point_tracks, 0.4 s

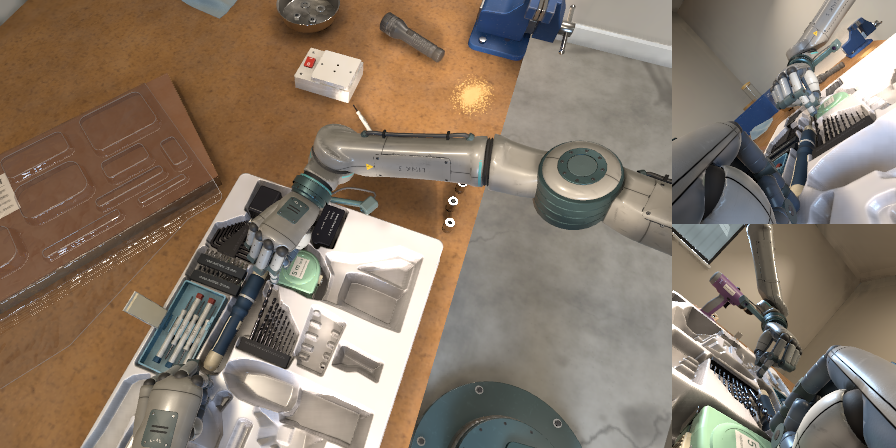R -99 85 689, -35 81 47, -43 30 -85, 0, tips 21 45 80, 18 47 117, 6 37 88, -8 32 78, -20 32 71. L -185 225 628, 5 -1 100, -10 99 1, 0, tips 22 -45 80, 19 -44 117, 6 -36 86, -9 -32 78, -20 -32 71. Camera 738, -2 -44 -90
0: (295.1, 214.4, 0.633)
1: (275.2, 274.6, 0.698)
2: (268.1, 279.8, 0.681)
3: (0.021, 0.045, 0.080)
4: (0.018, 0.047, 0.117)
5: (0.006, 0.037, 0.088)
6: (-0.008, 0.032, 0.078)
7: (-0.020, 0.032, 0.071)
10: (169.8, 418.5, 0.508)
11: (205.0, 387.4, 0.628)
12: (206.4, 373.5, 0.628)
13: (0.022, -0.045, 0.080)
14: (0.019, -0.044, 0.117)
15: (0.006, -0.036, 0.086)
16: (-0.009, -0.032, 0.078)
17: (-0.020, -0.032, 0.071)

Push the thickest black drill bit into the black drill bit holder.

0: (294.5, 218.0, 0.638)
1: (275.0, 277.9, 0.702)
2: (268.0, 283.1, 0.684)
4: (0.015, 0.060, 0.122)
5: (0.006, 0.037, 0.087)
7: (-0.020, 0.032, 0.070)
10: (173.8, 419.5, 0.524)
11: (208.0, 390.3, 0.644)
12: (209.3, 376.7, 0.644)
13: (0.021, -0.045, 0.080)
14: (0.020, -0.037, 0.113)
15: (0.006, -0.036, 0.087)
